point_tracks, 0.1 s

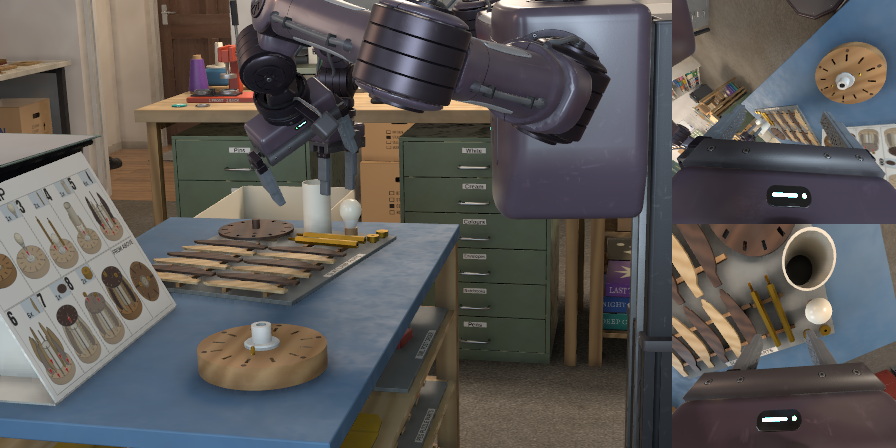R 4 -74 2186, 0 97 23, 67 -17 72, 62. L -30 -72 1480, 25 59 76, -79 58 -19, 110. Base. Camera 574, -4 -97 -24
0: (337.0, 124.1, 2.158)
1: (322.7, 188.3, 2.156)
2: (350.7, 182.0, 2.216)
10: (286.3, 107.0, 1.388)
11: (273.1, 196.6, 1.467)
12: (351.1, 140.1, 1.492)
base: (0.000, 0.000, 0.000)

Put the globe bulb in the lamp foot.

0: (343.3, 125.6, 2.194)
1: (327.1, 188.3, 2.201)
2: (361.0, 182.9, 2.246)
10: (286.2, 107.1, 1.388)
11: (273.1, 196.8, 1.467)
12: (351.0, 140.2, 1.492)
